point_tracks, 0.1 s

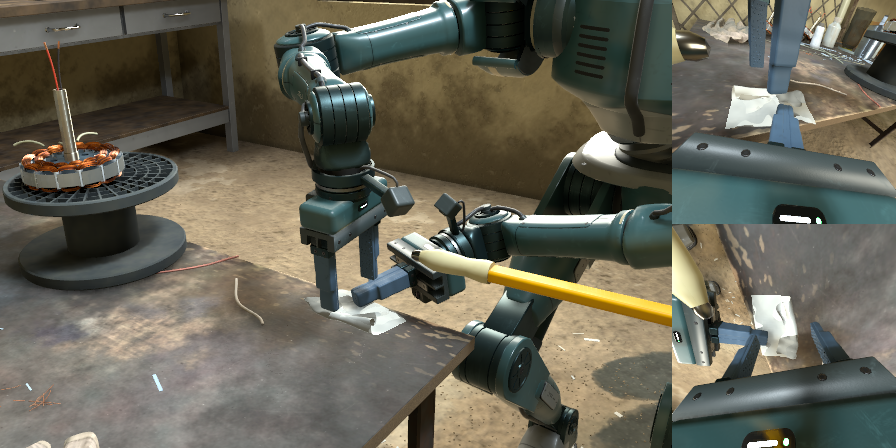R 16 71 819, 6 90 44, -58 39 -72, 72. L 34 91 877, -87 36 -33, -45 -32 83, 0. Camera 432, -2 -92 -38
0: (343.3, 190.0, 0.766)
1: (369.9, 266.0, 0.851)
2: (326.0, 300.7, 0.786)
10: (439.2, 258.3, 0.917)
11: (358.1, 291.0, 0.886)
12: (365.7, 297.4, 0.869)

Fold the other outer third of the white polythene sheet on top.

0: (343.3, 188.3, 0.771)
1: (365.9, 268.0, 0.849)
2: (328.4, 294.7, 0.797)
10: (441.3, 253.7, 0.915)
11: (360.3, 286.8, 0.884)
12: (368.1, 293.2, 0.867)
